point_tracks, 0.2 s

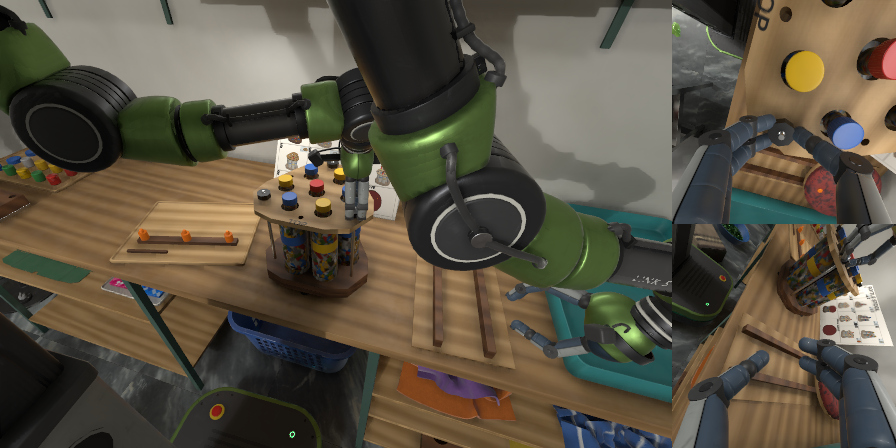R 301 142 497, -62 4 78, -3 -100 3, 32, tips 0 -25 145, 12 24 147, -12 24 147. L 37 -32 610, 0 77 64, 0 -64 77, 18, tips 0 17 144, 12 -17 146, -12 -19 146. Base. Camera 604, 0 -77 -64
0: (619.2, 326.7, 0.403)
1: (520.5, 326.0, 0.497)
2: (519.1, 293.9, 0.498)
3: (0.000, -0.025, 0.145)
4: (0.012, 0.024, 0.147)
5: (-0.012, 0.024, 0.147)
10: (356.2, 151.9, 0.533)
11: (353.1, 201.5, 0.625)
12: (354.0, 212.9, 0.595)
13: (0.000, 0.017, 0.144)
14: (0.012, -0.017, 0.146)
15: (-0.012, -0.019, 0.146)
base: (0.000, 0.000, 0.000)

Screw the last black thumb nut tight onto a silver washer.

0: (619.2, 326.8, 0.403)
1: (520.4, 325.8, 0.496)
2: (519.0, 294.0, 0.498)
3: (0.000, -0.024, 0.146)
10: (356.1, 151.5, 0.532)
11: (354.0, 203.5, 0.617)
12: (352.7, 210.4, 0.600)
13: (0.000, -0.013, 0.127)
14: (0.012, 0.008, 0.134)
15: (-0.012, 0.006, 0.135)
